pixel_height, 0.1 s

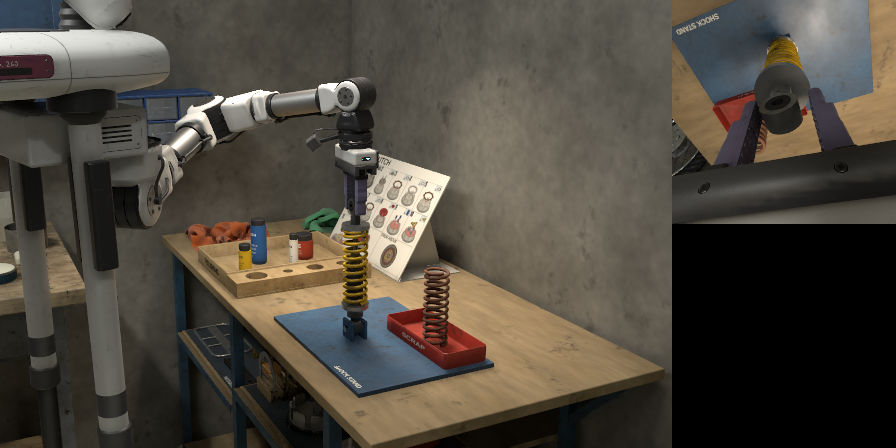R 39 379 1563, 1 100 0, -35 0 94, 45. Camera 675, 0 26 97, 100 0 0

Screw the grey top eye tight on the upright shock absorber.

R354203301500500500500
